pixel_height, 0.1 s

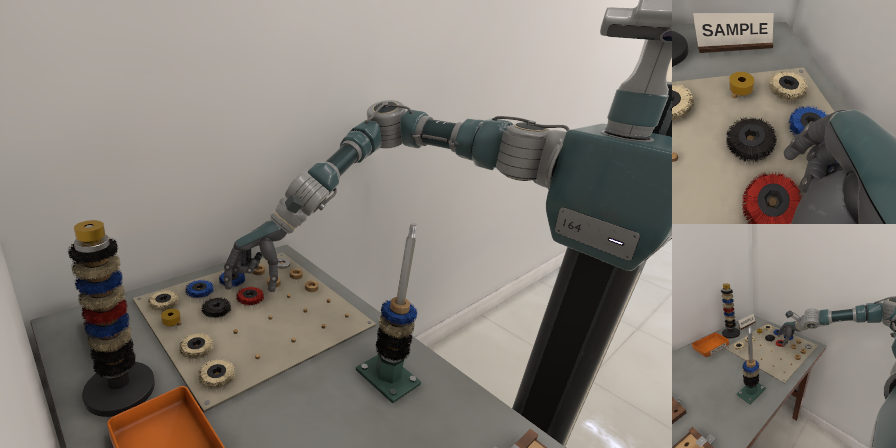R -140 501 745, 0 91 -42, -100 1 1, 49, tips 15 3 124, 15 91 125, 6 43 74, -10 40 66, -21 39 60. Base. Camera 535, 3 43 90, 100 -8 0

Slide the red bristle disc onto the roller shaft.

R249289018500500500494t500505500i500496500m500500500r500500500l500500500 B500500500
